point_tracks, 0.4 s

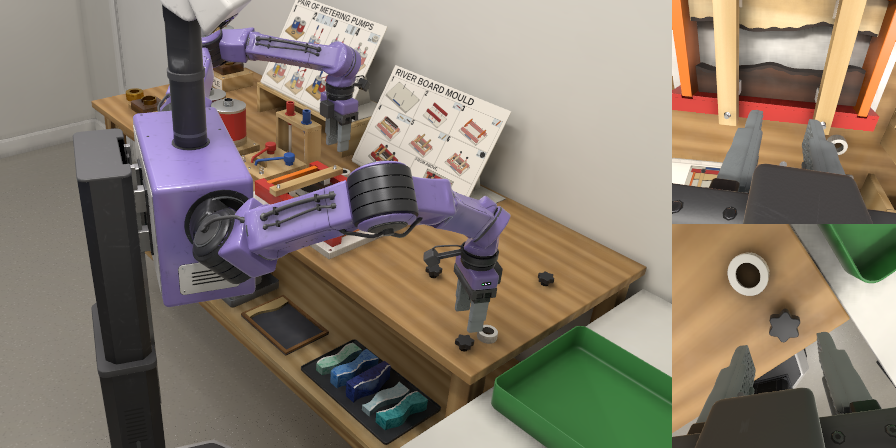R 256 176 1434, -4 86 51, 21 51 -84, 56. L 3 -202 1848, -4 86 51, -59 -43 68, 37. Base. Camera 958, 4 -86 -51
0: (476.5, 262.4, 1.373)
1: (460.9, 302.3, 1.466)
2: (475.3, 326.4, 1.403)
10: (338.4, 96.1, 1.787)
11: (329.6, 137.7, 1.868)
12: (343.2, 145.9, 1.829)
base: (0.000, 0.000, 0.000)

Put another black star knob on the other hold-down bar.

0: (473.2, 284.9, 1.397)
1: (458.1, 322.8, 1.491)
2: (472.1, 347.4, 1.427)
10: (338.5, 96.0, 1.787)
11: (329.7, 137.6, 1.868)
12: (343.2, 145.9, 1.829)
